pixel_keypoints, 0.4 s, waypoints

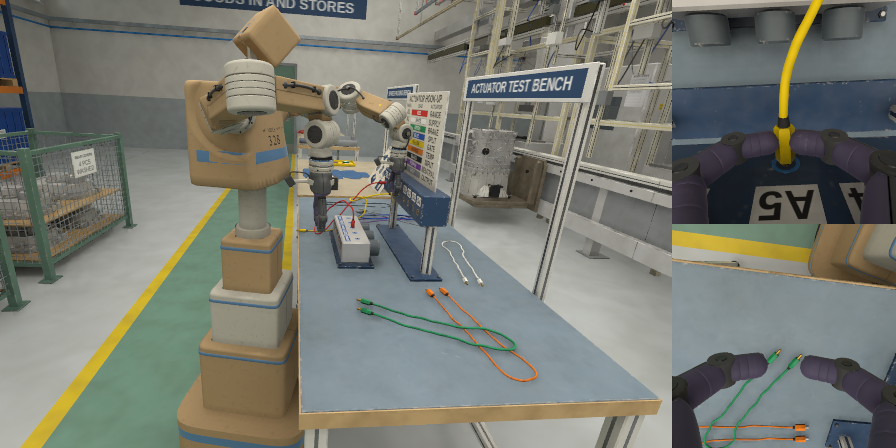R -43 13 935, -5 95 31, -18 -32 93, 22, tips 0 -20 130, 0 19 131. L 218 -109 1413, -8 94 32, -10 -33 94, 7, tips 0 12 130, 0 -11 131. Base. Camera 550, 5 -95 -32

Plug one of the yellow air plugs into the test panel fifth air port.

R484436500t500500500i500500500 L562410501558455497558456505t500484489i500523484 B500500500
